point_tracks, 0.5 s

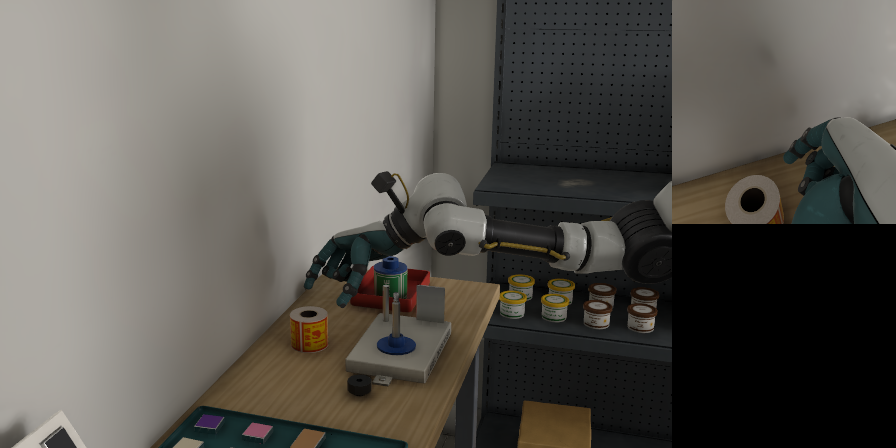R -15 102 1306, -51 85 -12, -59 -24 77, 49, tips 15 3 125, 15 90 125, 7 43 74, -10 40 66, -21 39 59. Base. Camera 589, -2 -95 -31
0: (364.7, 223.0, 1.321)
1: (338.8, 295.7, 1.279)
2: (313.0, 282.4, 1.332)
3: (0.015, 0.003, 0.125)
4: (0.015, 0.090, 0.125)
5: (0.007, 0.043, 0.074)
6: (-0.010, 0.040, 0.066)
7: (-0.021, 0.039, 0.059)
base: (0.000, 0.000, 0.000)

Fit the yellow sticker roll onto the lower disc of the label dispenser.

0: (354.8, 240.2, 1.316)
1: (326.7, 312.8, 1.278)
2: (304.6, 300.5, 1.325)
3: (0.015, 0.011, 0.125)
4: (0.015, 0.082, 0.125)
5: (0.006, 0.043, 0.073)
6: (-0.010, 0.040, 0.064)
7: (-0.021, 0.040, 0.059)
